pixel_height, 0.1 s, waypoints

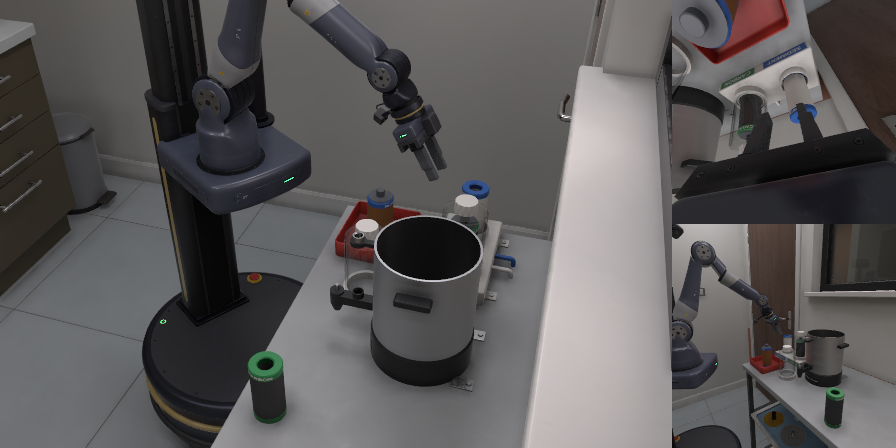R 193 770 1251, 44 87 -23, 45 0 89, 38. Base. Camera 957, -1 59 81, 100 1 0

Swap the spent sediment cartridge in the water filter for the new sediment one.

R397169181501509503500 B500500500
